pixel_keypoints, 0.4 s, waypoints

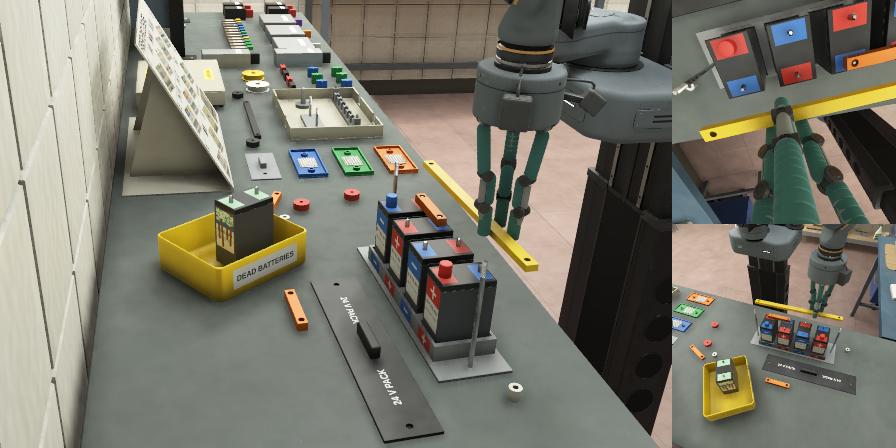R 204 -1 952, -3 89 45, -71 -34 62, 25. Camera 561, 4 -89 -45

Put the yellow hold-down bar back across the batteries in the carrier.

R642326461642476467619462461
